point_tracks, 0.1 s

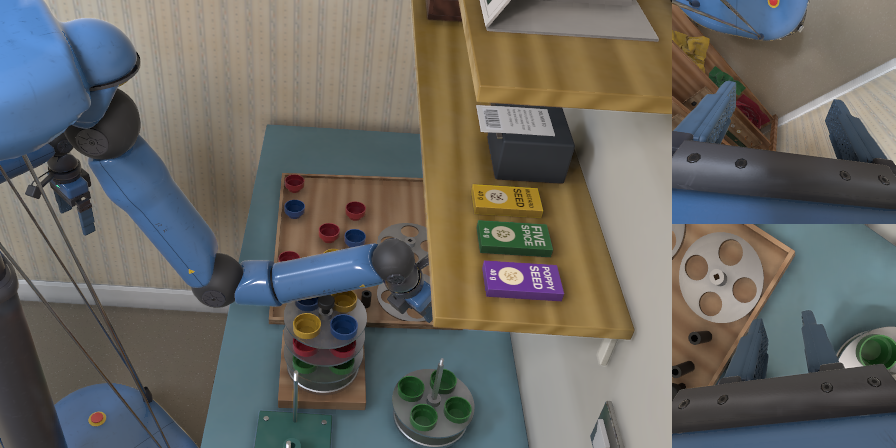R 171 166 1520, 32 46 83, 67 51 -54, 37. L -603 -15 1781, -4 75 66, -70 -49 52, 94. Base. Camera 2085, 5 -76 -65
0: (406.5, 282.9, 1.421)
1: (410.5, 298.7, 1.536)
2: (431.6, 315.0, 1.505)
10: (65.9, 175.6, 1.702)
11: (63.2, 204.8, 1.811)
12: (88.7, 228.7, 1.751)
base: (0.000, 0.000, 0.000)

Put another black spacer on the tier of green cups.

0: (387.8, 273.3, 1.465)
1: (395.5, 290.6, 1.578)
2: (412.7, 305.3, 1.549)
10: (65.8, 175.6, 1.702)
11: (63.2, 204.9, 1.810)
12: (88.7, 228.7, 1.751)
